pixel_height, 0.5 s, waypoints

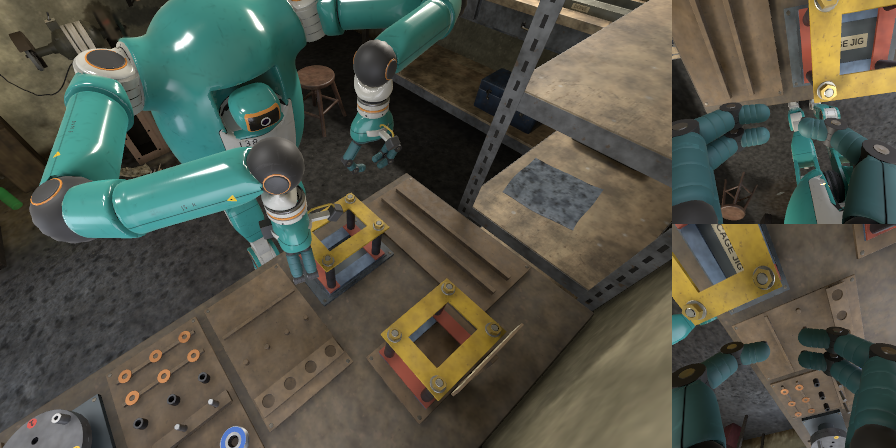R -89 515 303, 0 100 -1, 31 -1 -95, 24, tips 0 -21 130, 12 20 130, -12 20 130. L 53 514 542, 0 100 -1, -90 0 -44, 24, tips 0 21 130, 12 -20 131, -12 -20 130. Base. Camera 705, -4 80 60, 100 5 0

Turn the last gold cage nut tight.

R274271208500500500501t500499500i500500500m500501501 L386150209500500500501t500500500i500500500m500500500 B500500500
